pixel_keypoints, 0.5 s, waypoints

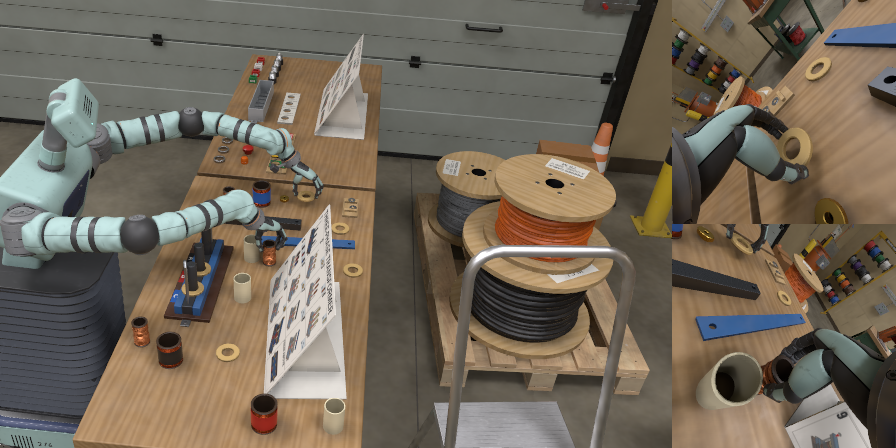R -189 64 1982, -6 81 58, 90 -21 39, 33, tips 12 15 104, 18 60 105, 3 60 105. L -96 -97 2251, -6 82 57, -100 -9 3, 52, tips 13 -7 105, 18 -72 106, 3 -72 105. Base. Camera 2085, 6 -82 -58

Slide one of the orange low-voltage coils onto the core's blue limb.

R433457483427512485439508482t501513498i499492498m500496499 L471406500461453500479455500t500493500i500504500m500502500 B500500500
